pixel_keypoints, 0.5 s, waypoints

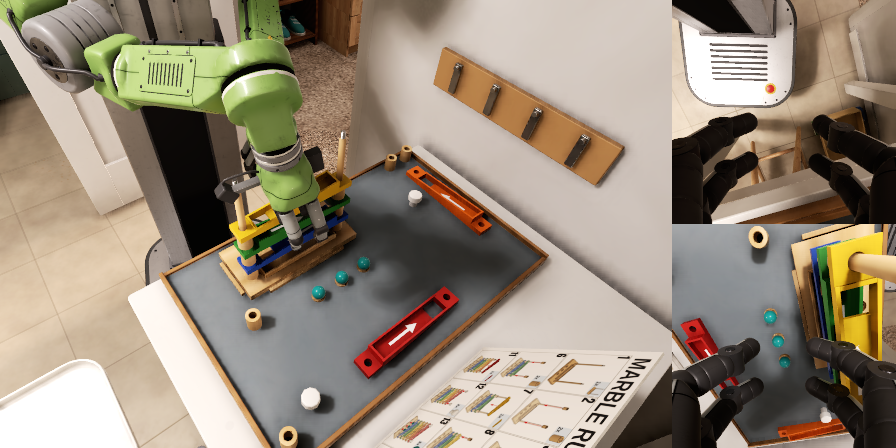R -55 2 637, 10 58 81, -43 -71 56, 36, tips 19 -27 147, 18 26 146, -18 26 146, -18 -26 146. L -147 -123 946, -9 58 81, 95 -20 25, 44, tips 18 30 147, 18 -30 147, -18 -30 147, -18 30 146. Base. Camera 1446, 6 -65 -76

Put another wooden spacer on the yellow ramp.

R387529495428616485425566495t500499500i500502500m500501500r500498500 L433357500446415499422421501t500500500i500500500m500500500r500500500 B500500500
